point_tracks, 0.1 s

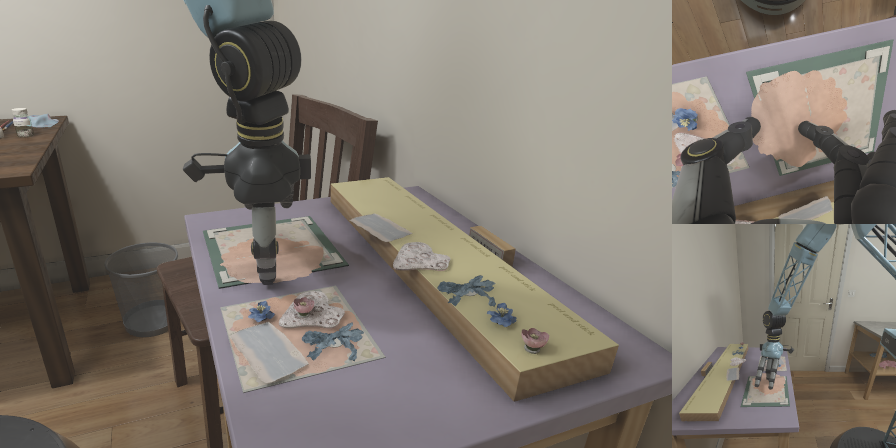R -102 39 724, -3 85 53, -10 -53 84, 52, tips 0 -45 177, 30 125 157, 0 30 178, -30 125 156. Base. Camera 373, 1 -91 -42
0: (262.4, 177.3, 0.660)
1: (266.2, 263.5, 0.693)
2: (267.0, 235.9, 0.754)
3: (0.000, -0.045, 0.177)
4: (0.030, 0.125, 0.157)
5: (0.000, 0.030, 0.178)
6: (-0.030, 0.125, 0.156)
base: (0.000, 0.000, 0.000)

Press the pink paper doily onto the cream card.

0: (261.9, 177.5, 0.665)
1: (265.5, 259.3, 0.707)
2: (266.1, 238.0, 0.753)
3: (0.000, -0.022, 0.172)
5: (0.000, 0.031, 0.178)
